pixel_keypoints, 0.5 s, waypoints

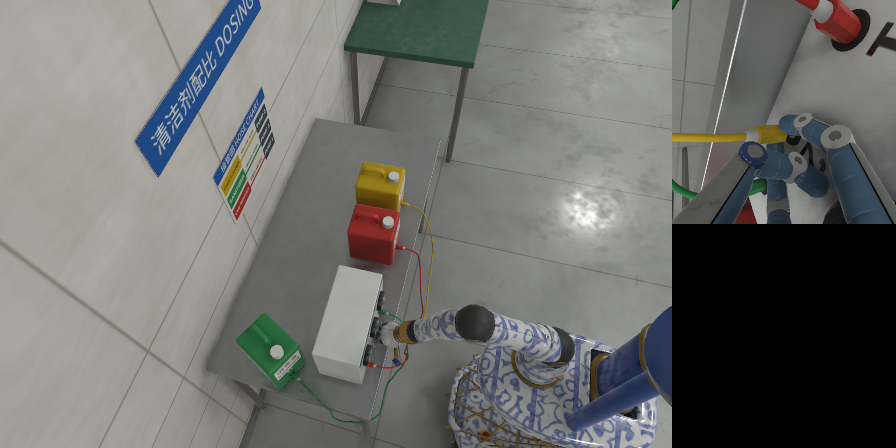R 148 411 1739, -45 28 85, -80 -55 -23, 21, tips 0 28 103, 11 -3 145, -17 -1 149. Base. Camera 2559, -8 -52 -85

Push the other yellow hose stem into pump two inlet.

R560665500544671499538666501t500500499i482504493m521501492
